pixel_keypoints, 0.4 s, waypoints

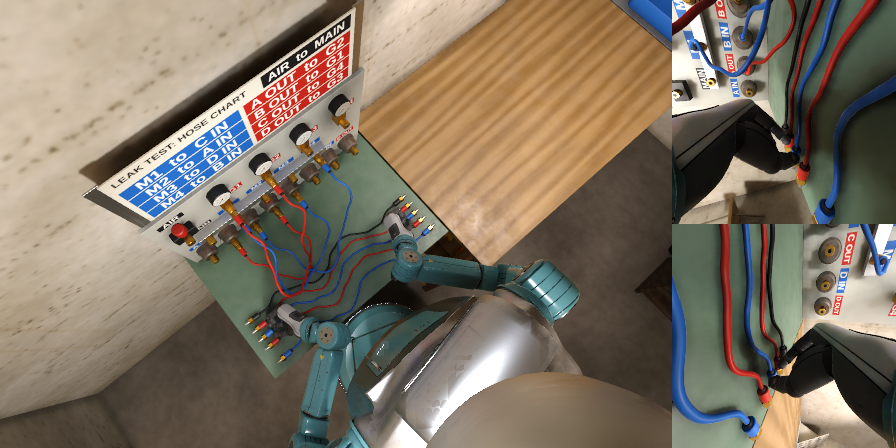R 211 -15 1263, 53 -27 80, -64 -75 17, 7, tips 15 31 125, 15 62 125, 6 44 74. L -175 295 1184, -60 54 59, 57 81 -15, 7, tips 15 -31 124, 16 -62 126, 7 -44 74. Base. Camera 2104, 0 -25 -97

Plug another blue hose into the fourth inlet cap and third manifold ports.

R550510511569496510566489509t500509500i501492501m500500500 L461628511440658511436650510t501493500i501508500m500500500
